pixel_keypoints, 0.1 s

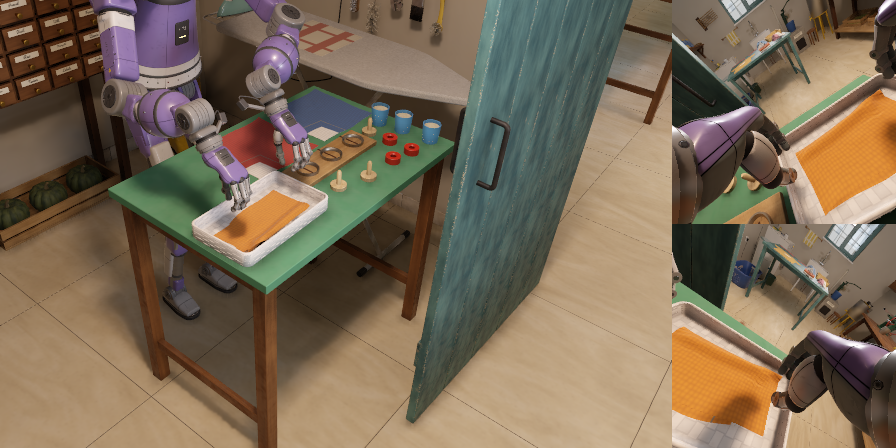R -246 -60 1576, -5 79 61, 78 41 -47, 28, tips 15 25 124, 21 68 126, 4 69 126, -13 69 122. L -125 -161 1718, -6 81 59, -79 -40 47, 29, tips 15 -25 124, 21 -68 125, 4 -69 125, -13 -69 121. Base. Camera 1853, 5 -79 -61

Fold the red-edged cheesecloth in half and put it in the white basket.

R395393503389449504405463502t500499500i500501499m500500500r500500500 L451345500443398503458410501t500501500i500500501m500500500r500499501 B500500500
